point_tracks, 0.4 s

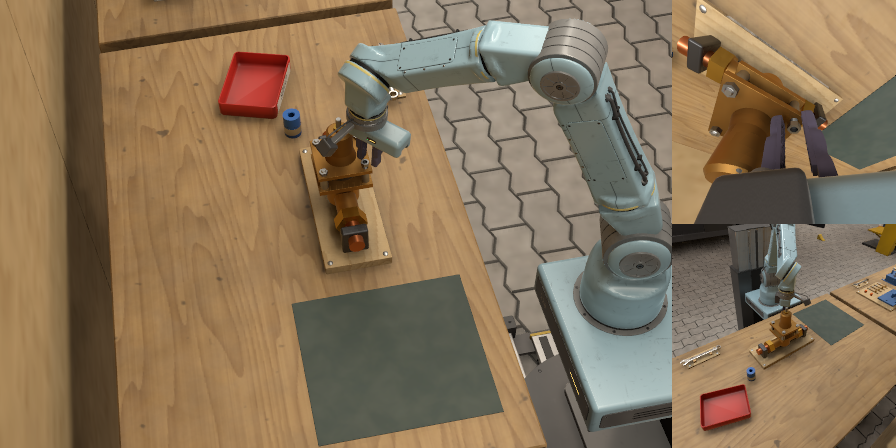R 50 -123 1819, -2 60 80, 82 46 -33, 18. Base. Camera 1480, -5 -64 -77
0: (366.5, 104.4, 1.724)
1: (354.6, 147.3, 1.826)
2: (372.8, 157.0, 1.813)
base: (0.000, 0.000, 0.000)

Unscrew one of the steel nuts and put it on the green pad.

0: (360.0, 105.3, 1.722)
1: (354.5, 147.9, 1.826)
2: (367.0, 161.5, 1.805)
